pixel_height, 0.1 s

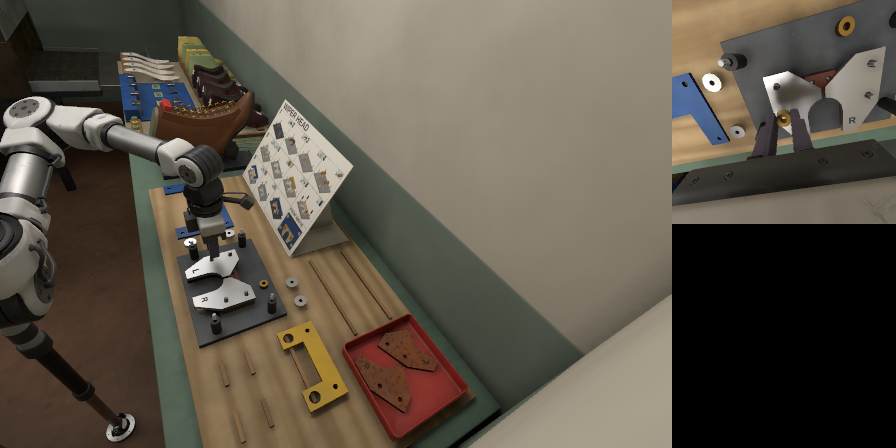R -209 560 516, 0 100 0, 49 0 -87, 19. Base. Camera 649, 10 65 76, 99 -15 0

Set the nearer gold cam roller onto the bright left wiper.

R209250083500500500482 B500500500
